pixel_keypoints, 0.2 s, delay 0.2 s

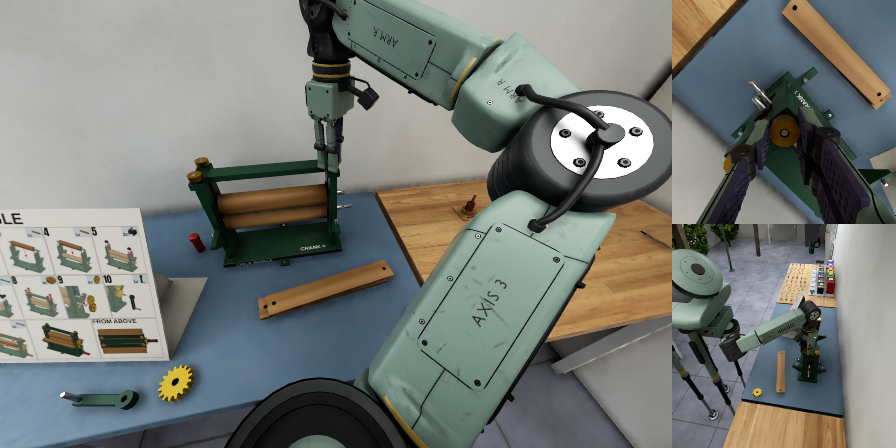R -8 -140 500, 0 73 68, -49 59 -64, 25. Base. Camera 513, 0 -73 -68

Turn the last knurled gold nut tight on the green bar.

R496307499499392510493410488 B500500500
